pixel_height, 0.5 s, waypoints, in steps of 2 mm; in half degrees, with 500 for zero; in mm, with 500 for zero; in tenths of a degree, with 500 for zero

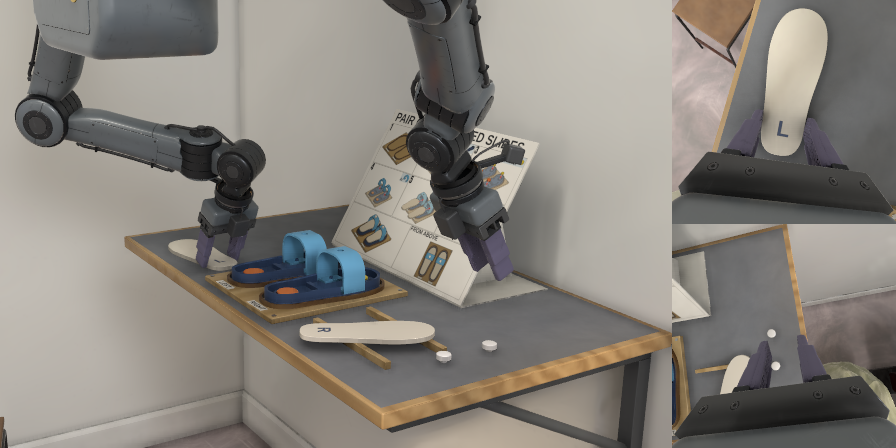R 219 408 1290, 40 88 25, 53 0 -85, 38. L -215 543 1748, -25 91 32, 79 0 62, 58. Base. Camera 1361, 0 26 96, 100 -1 0

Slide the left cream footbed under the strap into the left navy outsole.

R490263476 L217237426499503500488 B500500500
